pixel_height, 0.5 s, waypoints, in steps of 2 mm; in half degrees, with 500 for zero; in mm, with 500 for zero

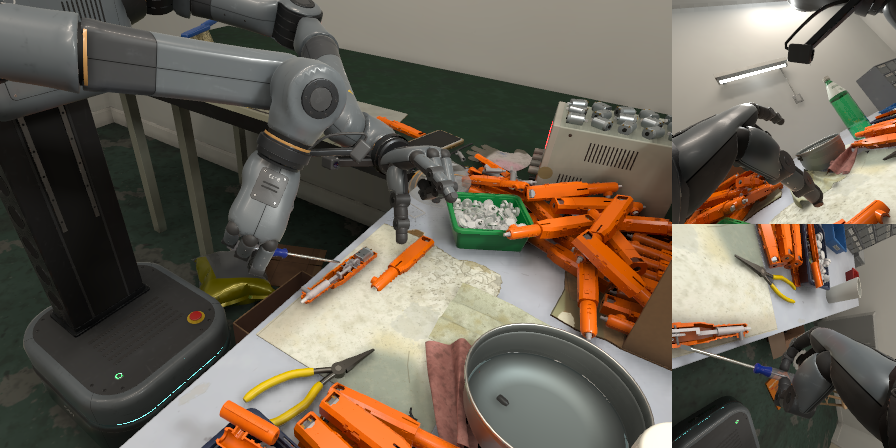R -105 381 477, -38 87 32, -18 27 -95, 0, tips 17 33 107, 25 56 109, 6 45 64, -14 43 56. L 135 339 505, 28 53 -80, -32 84 44, 73, tips 33 14 121, 30 -110 121, 6 -40 65, -13 -38 59. Camera 1192, 1 57 82, 100 -2 0

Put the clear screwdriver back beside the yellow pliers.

R247250406500500500499t503513494i499486489m500500500r500500500 L431215426500500500501t500500500i500500500m500500500r500500500
